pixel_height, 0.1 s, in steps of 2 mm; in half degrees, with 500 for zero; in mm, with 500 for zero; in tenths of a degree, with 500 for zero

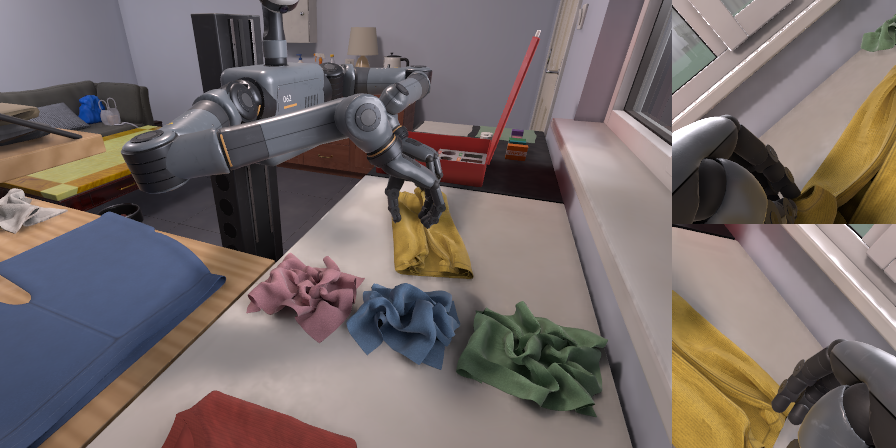R 146 320 642, 1 100 1, 100 -1 3, 35, tips 16 21 124, 26 72 125, 6 73 124, -15 73 121. L 229 361 881, 22 96 -17, -81 28 52, 0, tips 17 -46 120, 24 -58 124, 6 -55 124, -13 -52 121. Base. Camera 1199, 0 47 88, 100 0 0

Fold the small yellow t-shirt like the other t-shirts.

R410214439500500500501t500500500i500500500m500500500r500500500 L429183425503494505500t505476487i498520491m500510496r500501500 B500500500
